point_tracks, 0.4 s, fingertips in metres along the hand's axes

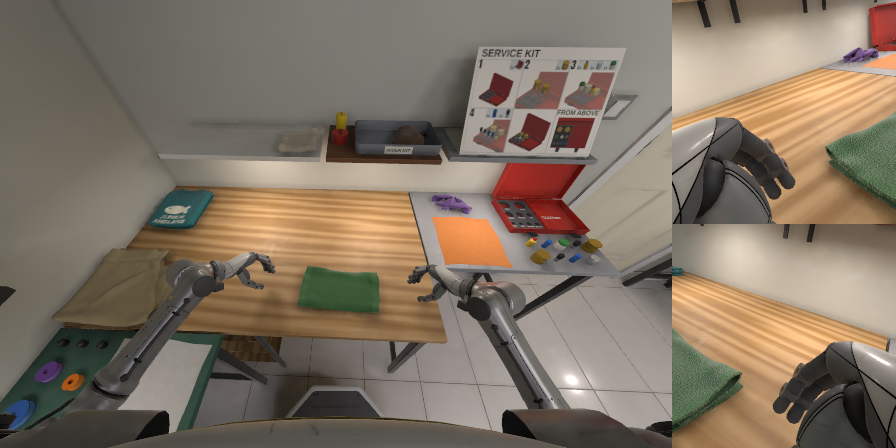R 260 209 719, -46 59 67, -23 -80 55, 42, tips 14 22 134, 25 80 135, 7 80 135, -11 80 132. L -235 179 746, 46 64 62, -38 77 -51, 42, tips 14 -22 134, 25 -80 135, 6 -80 135, -11 -81 131. Base. Head 0 48. Camera 738, 0 -67 -75
0: (445.4, 271.6, 0.639)
1: (420.2, 297.7, 0.702)
2: (411.9, 279.2, 0.736)
3 thumb: (0.014, 0.022, 0.134)
4 index: (0.025, 0.080, 0.135)
5 middle: (0.007, 0.080, 0.135)
6 ring: (-0.011, 0.080, 0.132)
10: (238.2, 257.2, 0.672)
11: (259.3, 285.2, 0.731)
12: (269.3, 268.6, 0.762)
13 thumb: (0.014, -0.022, 0.134)
14 index: (0.025, -0.080, 0.135)
15 middle: (0.006, -0.080, 0.135)
16 ring: (-0.011, -0.081, 0.131)
base: (0.000, 0.000, 0.000)
head: (-0.002, 0.839)

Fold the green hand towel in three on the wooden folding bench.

0: (425.0, 261.1, 0.638)
1: (407.1, 291.7, 0.696)
2: (400.1, 273.5, 0.740)
3 thumb: (0.014, 0.020, 0.134)
4 index: (0.025, 0.081, 0.135)
6 ring: (-0.011, 0.082, 0.132)
10: (258.3, 249.8, 0.664)
11: (272.3, 281.4, 0.719)
12: (281.2, 264.8, 0.761)
13 thumb: (0.014, -0.020, 0.134)
14 index: (0.025, -0.081, 0.135)
15 middle: (0.006, -0.081, 0.135)
